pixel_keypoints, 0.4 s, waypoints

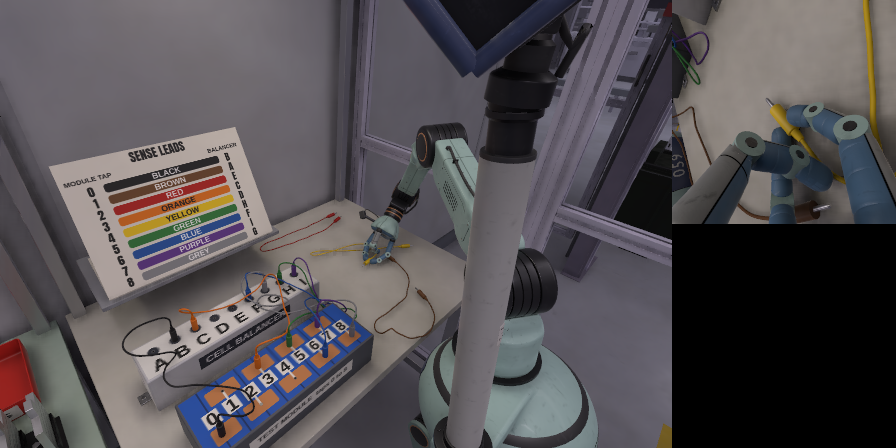R 108 112 1175, -50 85 -16, 38 38 85, 20, tips 0 29 102, 12 4 146, -11 4 145. Base. Camera 742, 3 -84 -54

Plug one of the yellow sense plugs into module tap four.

R550503500531548505533551495t500500500i492501497m509501497 B500500500
